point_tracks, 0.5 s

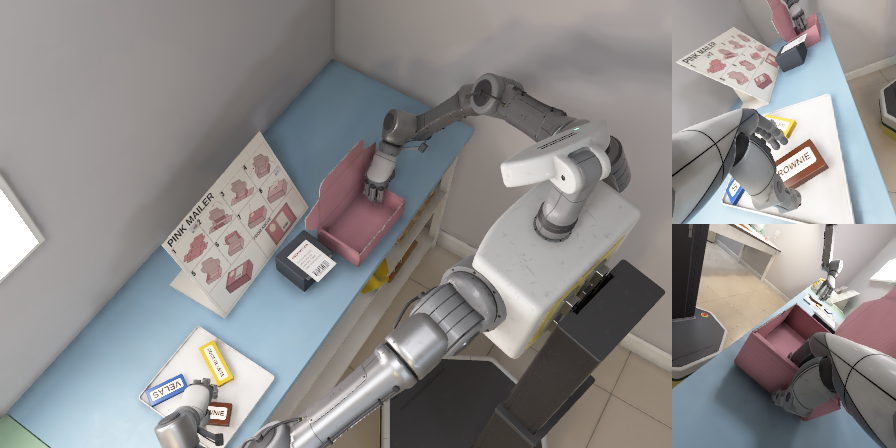R 130 -82 2073, -4 58 82, -49 70 -52, 4, tips 16 37 134, 25 59 135, 6 57 135, -11 55 132. L -313 459 1701, 0 52 85, -8 85 -52, 70, tips 12 -8 134, 25 -94 136, 7 -94 135, -12 -94 131. Base. Camera 2527, 1 -53 -85
0: (382.8, 169.9, 1.976)
1: (380.7, 192.8, 2.080)
2: (376.9, 198.4, 2.067)
3: (0.016, 0.037, 0.134)
4: (0.025, 0.059, 0.135)
5: (0.006, 0.057, 0.135)
6: (-0.011, 0.055, 0.132)
10: (198.9, 395.6, 1.599)
11: (203.8, 429.4, 1.678)
12: (210.3, 392.9, 1.725)
13: (0.012, -0.008, 0.134)
14: (0.025, -0.094, 0.136)
15: (0.007, -0.094, 0.135)
16: (-0.012, -0.094, 0.131)
base: (0.000, 0.000, 0.000)

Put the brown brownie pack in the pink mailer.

0: (382.8, 169.8, 1.976)
1: (380.4, 193.3, 2.079)
2: (377.3, 197.8, 2.068)
3: (0.014, 0.057, 0.127)
4: (0.022, 0.049, 0.131)
5: (0.006, 0.052, 0.133)
6: (-0.012, 0.051, 0.130)
10: (200.8, 399.9, 1.630)
11: (205.1, 433.3, 1.708)
12: (211.6, 397.2, 1.756)
13: (0.011, -0.007, 0.134)
15: (0.007, -0.094, 0.136)
16: (-0.011, -0.095, 0.131)
